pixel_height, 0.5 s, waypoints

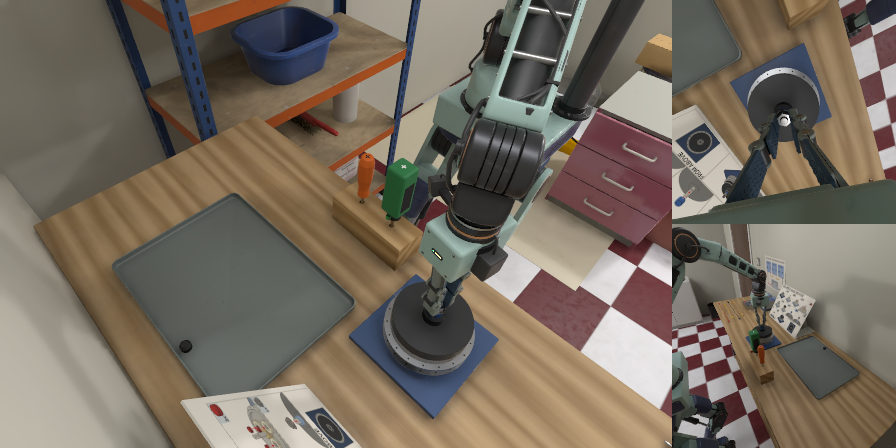R 170 546 314, 1 100 1, 84 -1 55, 18. Base. Camera 697, 2 77 64, 100 -2 0

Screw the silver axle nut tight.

R439297150501622501482
